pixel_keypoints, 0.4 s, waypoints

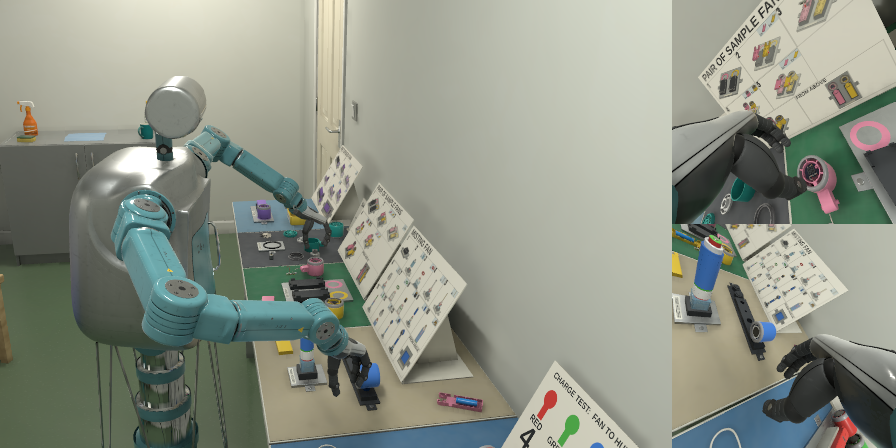R 23 342 1388, -2 94 33, 71 -22 67, 44, tips 15 17 124, 23 76 125, 6 76 125. L -68 65 2223, -2 94 33, -87 15 -48, 50, tips 15 -14 125, 24 -79 125, 7 -80 125. Base. Camera 920, 2 -94 -34

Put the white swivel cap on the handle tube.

R511663500498747498521728502t500500500i500501500m500499500 L477477562471528561484522561t500500500i500500500m500499500
